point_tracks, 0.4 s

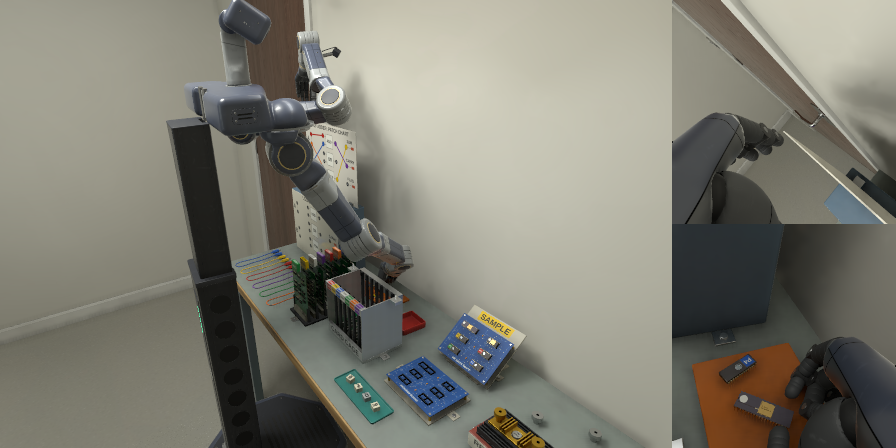R 150 228 1574, -35 82 45, 20 -40 89, 14, tips 17 27 107, 18 68 108, 6 43 74, -10 40 66, -21 39 59. L -91 -464 1616, 5 92 39, 19 38 -91, 96, tips 15 12 123, 21 -106 124, 4 -106 125, -13 -107 122, -28 -104 102. Base. Camera 846, -5 -92 -39
0: (389.0, 259.5, 1.521)
1: (375.2, 287.5, 1.559)
2: (376.2, 282.6, 1.589)
3: (0.017, 0.027, 0.107)
4: (0.018, 0.068, 0.108)
5: (0.006, 0.043, 0.074)
6: (-0.010, 0.040, 0.066)
7: (-0.021, 0.039, 0.059)
10: (308.8, 66.7, 1.569)
11: (313.2, 102.2, 1.563)
12: (308.9, 98.7, 1.669)
13: (0.015, 0.012, 0.123)
14: (0.021, -0.106, 0.124)
15: (0.004, -0.106, 0.125)
16: (-0.013, -0.107, 0.122)
17: (-0.028, -0.104, 0.102)
base: (0.000, 0.000, 0.000)

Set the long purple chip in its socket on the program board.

0: (388.7, 262.5, 1.525)
1: (375.0, 290.4, 1.563)
2: (376.1, 285.5, 1.594)
4: (0.017, 0.068, 0.108)
5: (0.006, 0.044, 0.074)
10: (308.6, 66.7, 1.569)
11: (313.1, 102.3, 1.563)
12: (308.8, 98.7, 1.668)
